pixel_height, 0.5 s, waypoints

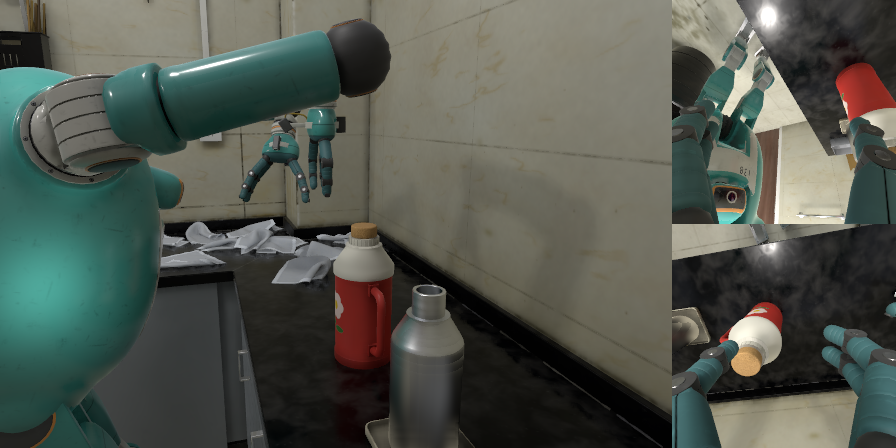R -28 130 923, 0 100 0, -18 0 98, 84, tips 0 -54 146, 12 46 147, -12 46 147. L -143 176 1073, -10 89 -45, 98 0 -22, 126, tips 0 75 145, 12 -74 147, -12 -74 147. Base. Camera 471, 0 22 97, 100 0 0

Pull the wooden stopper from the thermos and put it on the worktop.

R345194325499561500479t500511500i500488499m500488499 L301236208449458501500 B500500500
